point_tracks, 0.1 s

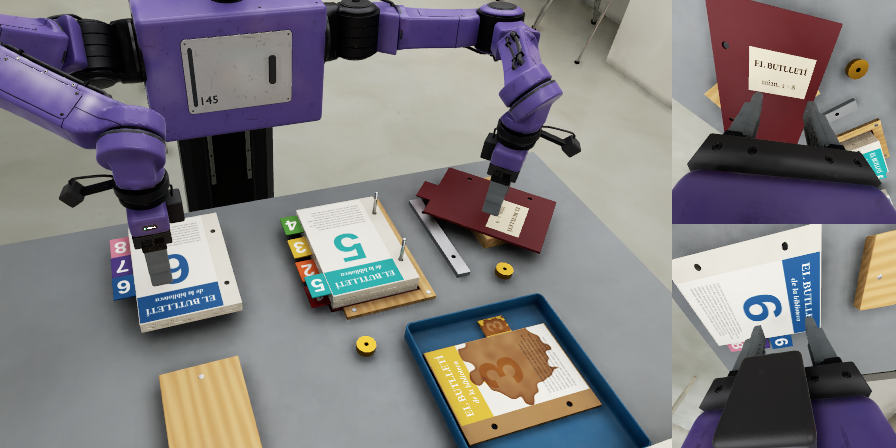R -258 53 842, -5 74 67, 33 65 -69, 58. L 288 -49 1036, -6 73 68, -44 59 -68, 58. Base. Camera 726, 6 -73 -68
0: (143.4, 195.8, 0.761)
1: (154.5, 241.1, 0.869)
2: (160.7, 278.4, 0.815)
10: (513.9, 140.2, 0.954)
11: (490.1, 208.3, 1.009)
12: (501.0, 183.9, 1.062)
base: (0.000, 0.000, 0.000)

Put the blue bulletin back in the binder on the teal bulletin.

0: (103.7, 197.0, 0.755)
1: (119.3, 242.0, 0.863)
2: (123.3, 279.9, 0.809)
10: (513.8, 140.1, 0.954)
11: (490.2, 208.3, 1.009)
12: (501.0, 183.8, 1.062)
